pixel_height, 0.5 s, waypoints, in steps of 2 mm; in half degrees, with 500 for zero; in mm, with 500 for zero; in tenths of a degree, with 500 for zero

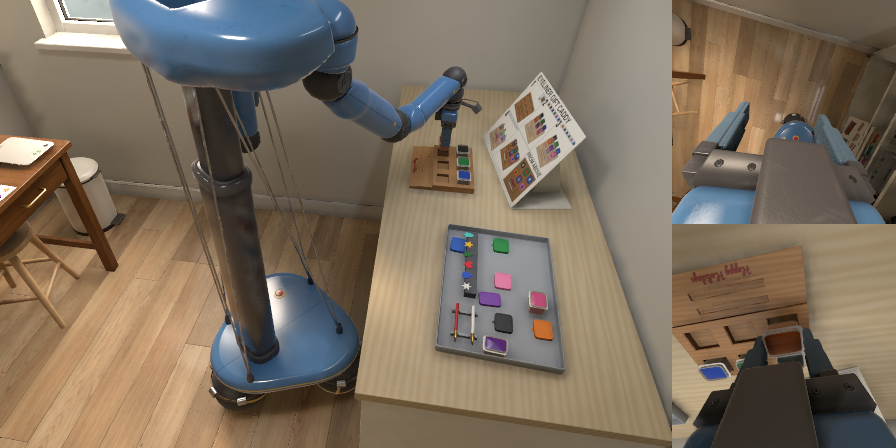R 370 920 1463, 0 100 0, 17 0 99, 51. L -365 878 1682, -5 96 28, 99 8 -9, 94. Base. Camera 1840, -1 67 74, 100 1 0

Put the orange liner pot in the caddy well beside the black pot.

R443146444501500500515 L242099481 B500500500
